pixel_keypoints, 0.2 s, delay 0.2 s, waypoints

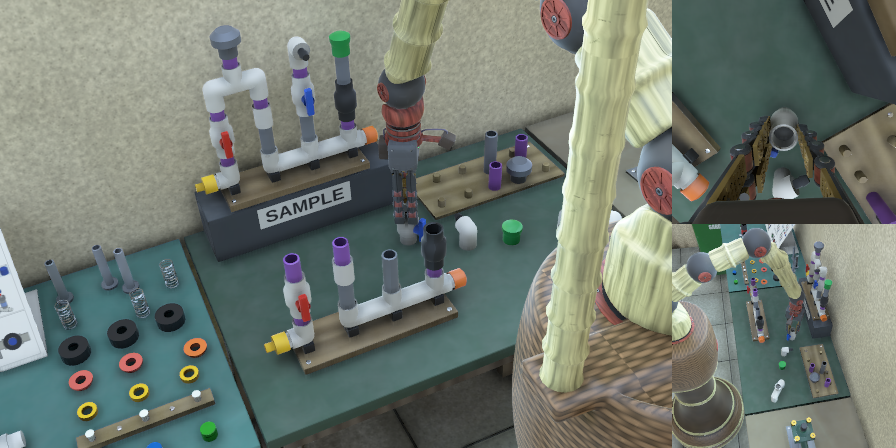R 140 -32 1561, 9 76 64, 15 -65 75, 33. Base. Camera 1087, -9 -76 -65

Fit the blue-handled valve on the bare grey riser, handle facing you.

R566375480568456489569446473 B500500501
